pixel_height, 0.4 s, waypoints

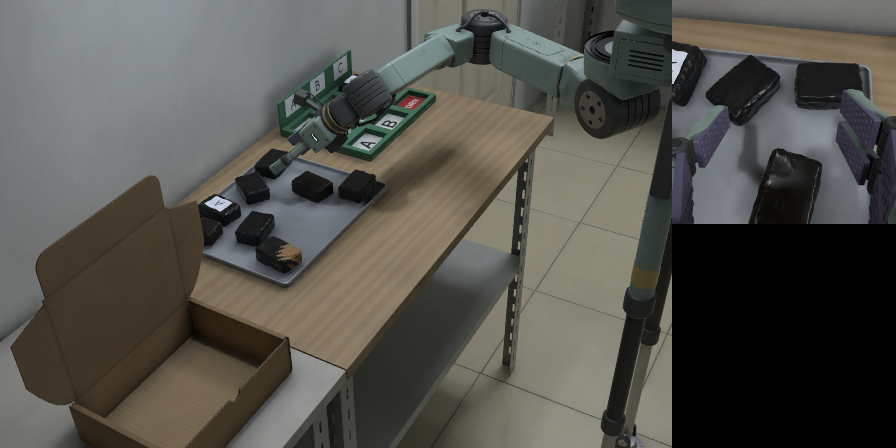R -145 913 1487, -66 69 31, 43 0 90, 84. Base. Camera 999, -3 59 81, 100 5 0

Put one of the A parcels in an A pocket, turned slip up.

R254201084506494512500
